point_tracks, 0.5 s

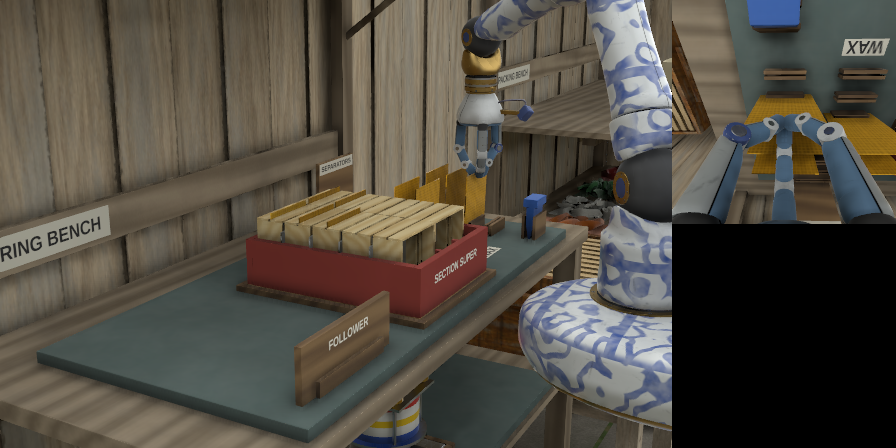R 273 -104 1745, 2 96 28, -88 15 -45, 0, tips 0 -6 147, 6 4 146, -8 5 146. Base. Camera 1373, -1 -96 -27
0: (479.3, 106.3, 1.711)
1: (482.2, 168.2, 1.749)
2: (473.7, 169.5, 1.740)
3: (0.000, -0.006, 0.147)
4: (0.006, 0.004, 0.146)
5: (-0.008, 0.005, 0.146)
base: (0.000, 0.000, 0.000)

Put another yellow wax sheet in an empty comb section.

0: (475.3, 86.5, 1.680)
1: (478.2, 149.9, 1.719)
2: (469.4, 151.1, 1.710)
3: (0.000, 0.003, 0.142)
4: (-0.004, -0.002, 0.140)
5: (0.003, -0.002, 0.140)
